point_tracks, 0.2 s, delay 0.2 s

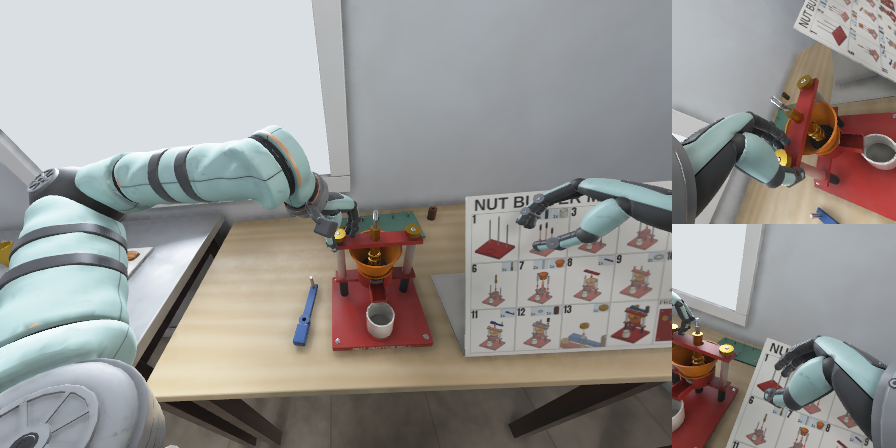R 265 10 296, -38 56 74, 13 -76 64, 26, tips 13 20 105, 20 59 105, 6 59 105. L 13 27 409, 9 77 63, -63 53 -57, 35, tips 12 -16 105, 17 -63 106, 3 -65 106. Base. Head 28 29. Camera 1325, -9 -77 -63
0: (670.2, 162.0, 0.207)
1: (543.3, 245.2, 0.281)
2: (528.0, 217.8, 0.311)
3: (0.013, 0.020, 0.105)
4: (0.020, 0.059, 0.105)
5: (0.006, 0.059, 0.105)
10: (336.1, 178.8, 0.334)
11: (332.3, 246.7, 0.394)
12: (350.7, 229.6, 0.425)
13: (0.012, -0.016, 0.105)
14: (0.017, -0.063, 0.106)
15: (0.003, -0.065, 0.106)
base: (0.000, 0.000, 0.000)
head: (0.489, 0.511)

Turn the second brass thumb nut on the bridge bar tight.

0: (676.5, 162.5, 0.204)
1: (546.3, 246.3, 0.278)
2: (530.6, 218.5, 0.308)
5: (0.006, 0.058, 0.105)
10: (325.4, 171.4, 0.355)
11: (323.7, 236.6, 0.416)
12: (341.1, 221.6, 0.445)
13: (0.012, -0.017, 0.104)
14: (0.018, -0.062, 0.105)
15: (0.004, -0.062, 0.105)
head: (0.488, 0.512)
